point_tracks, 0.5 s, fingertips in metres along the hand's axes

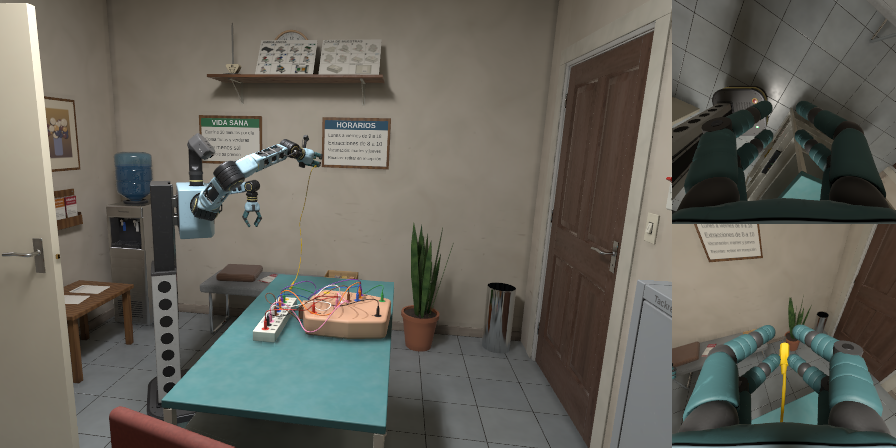R -92 -291 2006, 48 12 87, 86 12 -49, 17, tips 19 -16 131, 19 17 131, -19 11 130, -19 -11 131. L -483 -1 2488, -6 96 28, 93 -5 36, 24, tips 19 20 131, 19 -20 131, -19 -20 131, -19 21 132. Base. Camera 693, 2 -98 -19
0: (301.1, 153.8, 1.902)
1: (311.9, 160.2, 2.015)
2: (318.6, 160.6, 1.997)
3 thumb: (0.019, -0.016, 0.131)
4 index: (0.019, 0.017, 0.131)
5 middle: (-0.019, 0.011, 0.130)
6 ring: (-0.019, -0.011, 0.131)
10: (251.2, 202.6, 2.454)
11: (254.9, 222.6, 2.496)
12: (247.3, 223.0, 2.480)
13 thumb: (0.019, 0.020, 0.131)
14 index: (0.019, -0.020, 0.131)
15 middle: (-0.019, -0.020, 0.131)
16 ring: (-0.019, 0.021, 0.132)
base: (0.000, 0.000, 0.000)

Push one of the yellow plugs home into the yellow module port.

0: (318.3, 149.6, 1.936)
1: (331.0, 155.9, 2.043)
2: (337.2, 156.2, 2.021)
5 middle: (-0.019, -0.002, 0.124)
6 ring: (-0.019, 0.002, 0.125)
10: (251.2, 202.6, 2.455)
11: (254.9, 222.6, 2.496)
12: (247.3, 223.0, 2.480)
16 ring: (-0.019, 0.020, 0.132)
